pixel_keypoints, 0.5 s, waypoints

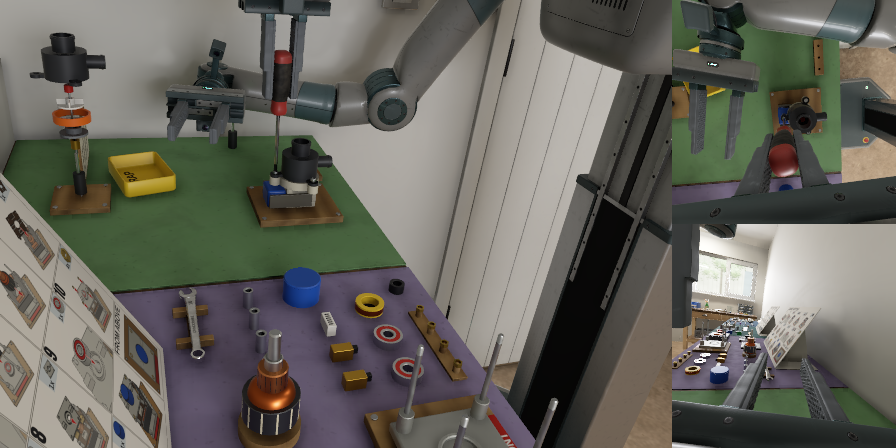R -217 -139 896, 5 49 -87, -99 -6 -9, 50. L -89 -212 931, -10 87 48, 93 -9 35, 29. Base. Camera 484, 10 -87 -48

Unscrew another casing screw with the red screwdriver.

R369325500 L449186504445301505445306503 B500500500
